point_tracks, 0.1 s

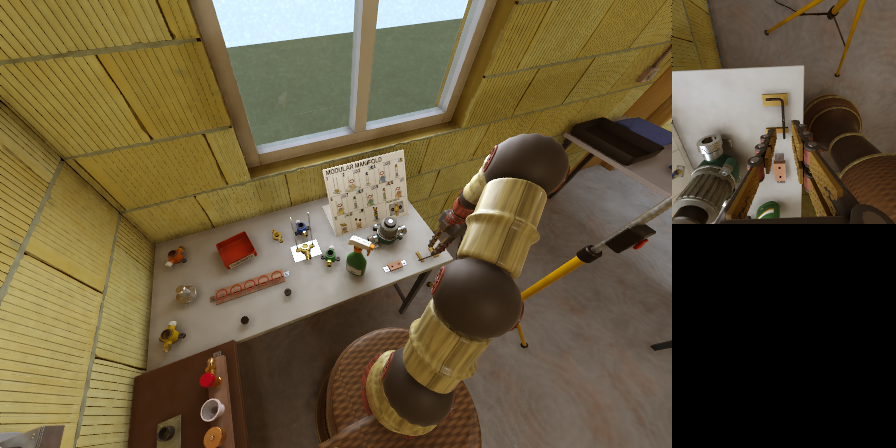R 401 94 1006, -15 65 75, 36 74 -57, 24. Base. Camera 942, 0 -61 -79
0: (448.4, 227.3, 0.917)
1: (430.7, 241.9, 1.019)
2: (437.1, 250.5, 0.994)
base: (0.000, 0.000, 0.000)

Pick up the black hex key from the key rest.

0: (447.9, 228.3, 0.922)
1: (430.9, 243.5, 1.022)
2: (436.1, 250.5, 1.002)
